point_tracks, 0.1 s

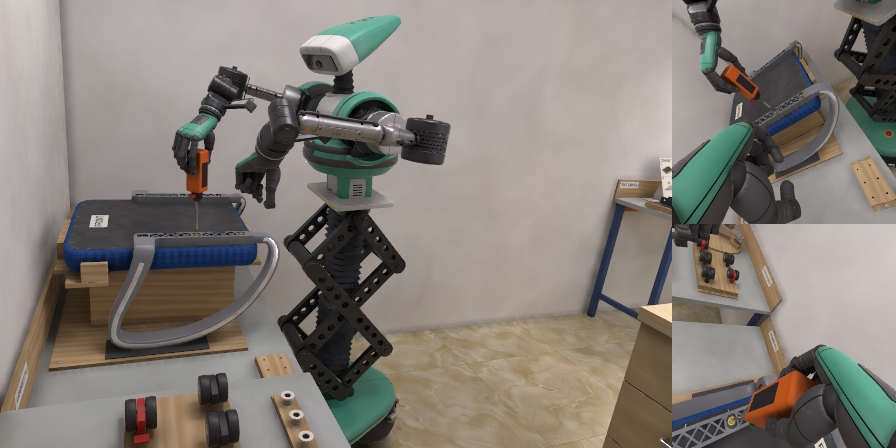R -352 -142 1302, -14 95 28, -40 20 -89, 36, tips 14 17 125, 22 67 126, 4 69 126, -12 60 121, -27 63 110. L -156 -36 1083, -11 95 30, 50 31 -81, 13, tips 17 -27 106, 17 -66 107, 6 -43 74, -10 -41 65, -21 -39 59. Base. Camera 739, 10 -95 -30
0: (199.4, 119.5, 1.268)
1: (203.1, 165.9, 1.327)
2: (188.9, 168.3, 1.277)
3: (0.014, 0.017, 0.125)
4: (0.022, 0.067, 0.126)
5: (0.004, 0.069, 0.126)
6: (-0.012, 0.060, 0.121)
7: (-0.027, 0.063, 0.110)
10: (264.9, 149.5, 1.047)
11: (264.0, 208.2, 1.069)
12: (258.1, 203.7, 1.096)
13: (0.017, -0.027, 0.106)
14: (0.017, -0.066, 0.107)
15: (0.006, -0.043, 0.074)
16: (-0.010, -0.041, 0.065)
17: (-0.021, -0.039, 0.059)
base: (0.000, 0.000, 0.000)

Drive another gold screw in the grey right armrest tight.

0: (199.9, 120.2, 1.267)
1: (201.7, 166.8, 1.320)
2: (191.3, 168.7, 1.284)
3: (0.016, 0.051, 0.115)
4: (0.020, 0.046, 0.119)
5: (0.004, 0.057, 0.121)
6: (-0.012, 0.058, 0.120)
7: (-0.027, 0.064, 0.110)
10: (265.0, 149.3, 1.047)
11: (264.1, 208.0, 1.070)
12: (258.2, 203.6, 1.096)
